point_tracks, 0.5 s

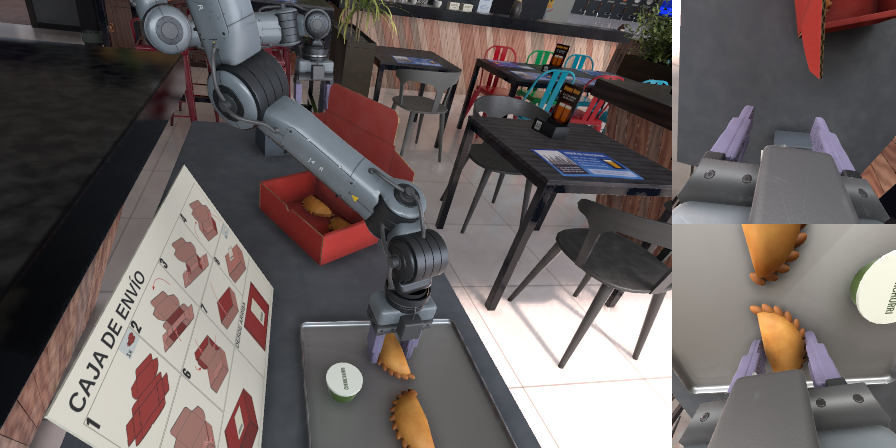R 93 218 693, -12 83 55, -96 4 -27, 52. L -66 -330 1120, -7 86 50, -94 10 -32, 74. Base. Camera 566, 12 -83 -55
0: (403.2, 298.8, 0.628)
1: (407.5, 346.3, 0.703)
2: (369.2, 351.6, 0.684)
10: (313.4, 59.5, 1.061)
11: (295.1, 105.3, 1.105)
12: (327.3, 105.1, 1.135)
base: (0.000, 0.000, 0.000)

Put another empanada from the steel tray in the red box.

0: (409.0, 277.8, 0.606)
1: (411.4, 328.3, 0.683)
2: (374.3, 335.2, 0.660)
10: (313.5, 59.4, 1.061)
11: (295.2, 105.3, 1.105)
12: (327.4, 105.0, 1.135)
